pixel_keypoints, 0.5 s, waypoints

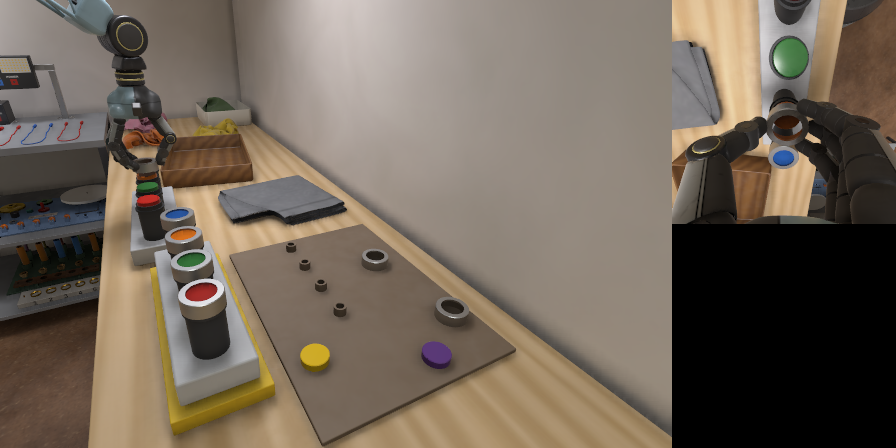R -480 -165 949, -5 89 45, -91 15 -39, 52, tips 0 -34 175, 30 25 176, 0 41 178, -30 28 177. Camera 1279, 2 -89 -46

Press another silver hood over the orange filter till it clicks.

R302335506323405502298409508t500532488i500491497m500470494r500486496
